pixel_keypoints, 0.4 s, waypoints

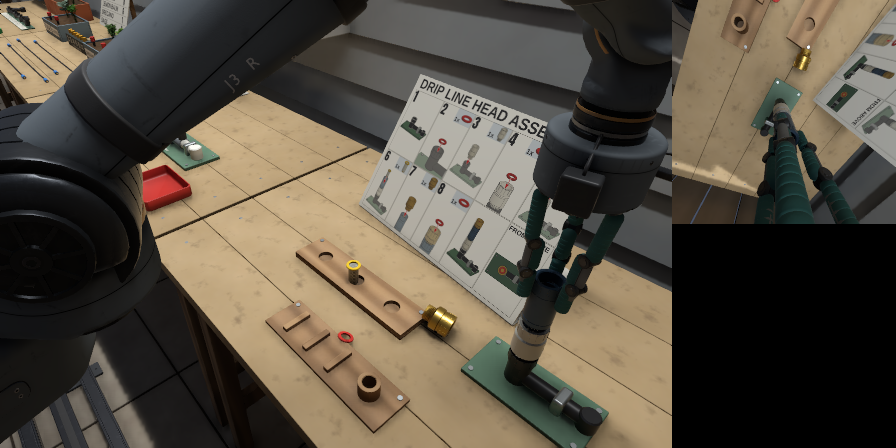R 249 74 527, 1 81 59, -40 -54 74, 34. Base. Camera 557, -2 -81 -59

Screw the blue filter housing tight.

R741466500724614502696572498 B500500500
